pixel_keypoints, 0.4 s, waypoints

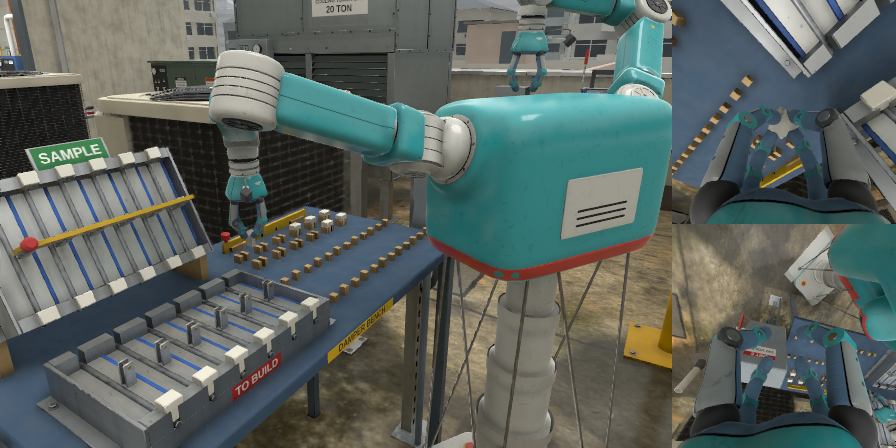R 468 -342 1203, 1 94 34, -90 15 -40, 40, tips 0 -27 123, 26 0 123, 0 26 123, -26 0 123. L -184 16 1030, 2 94 35, -56 30 -77, 20, tips 0 16 122, 14 0 122, 0 -18 123, -14 0 122. Base. Camera 488, -1 -94 -34

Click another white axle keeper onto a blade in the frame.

R692216501696293502676294499t500500500i500500500m500500500r500500500 L382451425383542433393535423t500463467i457500449m500548447r543500451 B499500500
